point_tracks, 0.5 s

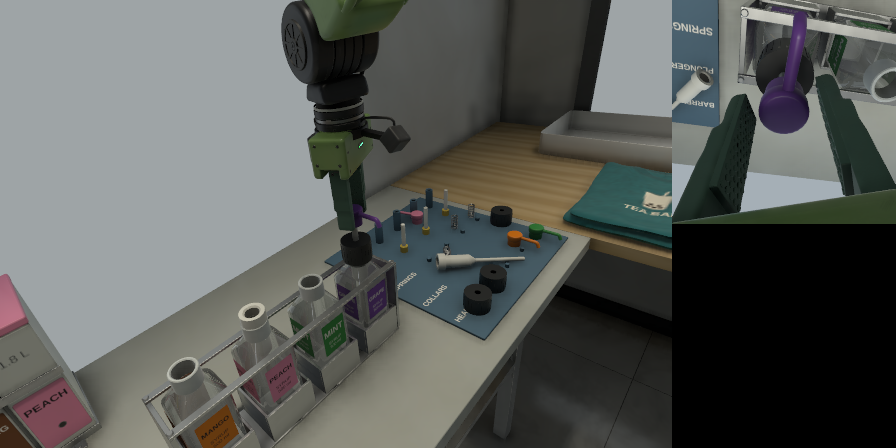R 25 -7 578, 14 86 49, -36 50 -79, 43. Base. Camera 500, -13 -86 -49
0: (341.8, 138.7, 0.519)
1: (358.9, 207.7, 0.602)
2: (345.0, 229.0, 0.553)
base: (0.000, 0.000, 0.000)

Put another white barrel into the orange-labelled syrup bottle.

0: (340.7, 102.2, 0.530)
1: (351.1, 175.0, 0.618)
2: (351.8, 193.8, 0.557)
